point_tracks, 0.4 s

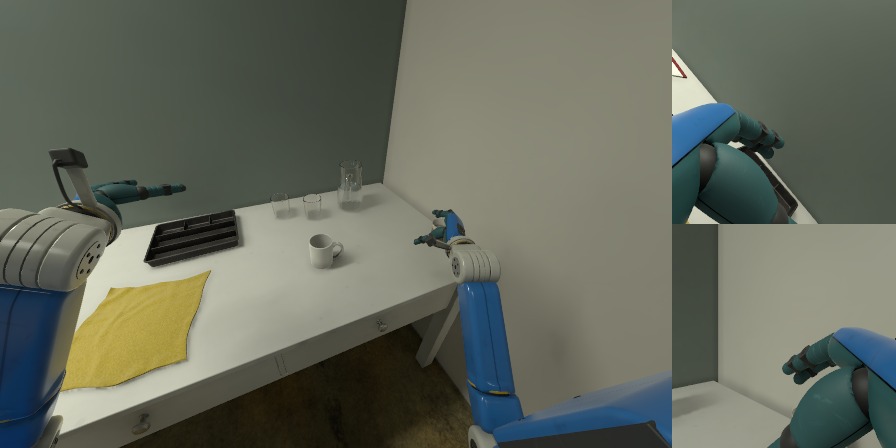R 274 10 668, -33 4 94, 62 -74 25, 96, tips 15 -10 124, 21 103 125, 4 104 125. L -341 -68 419, 27 -38 88, 96 7 -27, 96, tips 15 12 123, 21 -106 124, 4 -106 125. Base. Head -12 35. Camera 1313, 0 -82 -58
0: (461.5, 224.7, 0.555)
1: (416.5, 241.1, 0.654)
2: (436.6, 212.0, 0.683)
3: (0.015, -0.010, 0.124)
4: (0.021, 0.103, 0.125)
5: (0.004, 0.104, 0.125)
10: (66.9, 206.8, 0.313)
11: (176.3, 187.4, 0.403)
12: (130.1, 185.6, 0.434)
13: (0.015, 0.012, 0.123)
14: (0.021, -0.106, 0.124)
15: (0.004, -0.106, 0.125)
base: (0.000, 0.000, 0.000)
head: (-0.208, 0.612)

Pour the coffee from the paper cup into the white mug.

0: (476.4, 234.9, 0.581)
1: (428.2, 240.7, 0.683)
2: (455.4, 221.3, 0.708)
5: (0.004, 0.103, 0.125)
10: (66.7, 206.7, 0.313)
11: (176.2, 187.3, 0.403)
12: (129.9, 185.5, 0.434)
